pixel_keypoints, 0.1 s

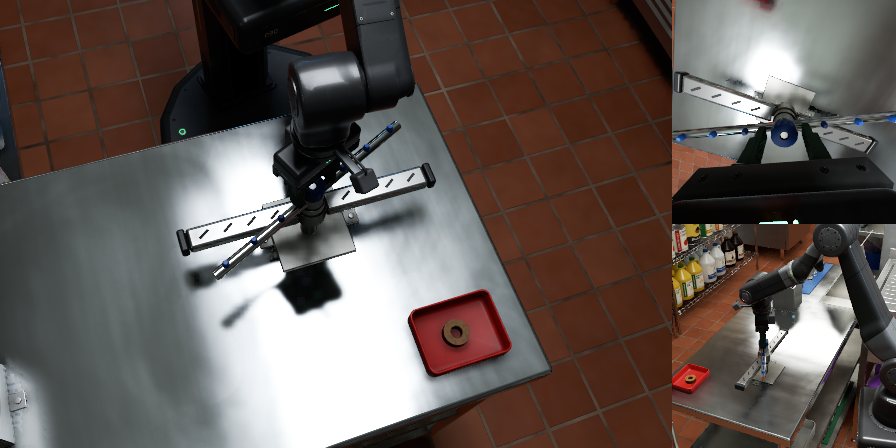R -31 -53 948, -8 41 91, -72 61 -34, 50. Camera 985, 8 -42 -90

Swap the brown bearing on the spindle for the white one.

R481375500485412502467473497
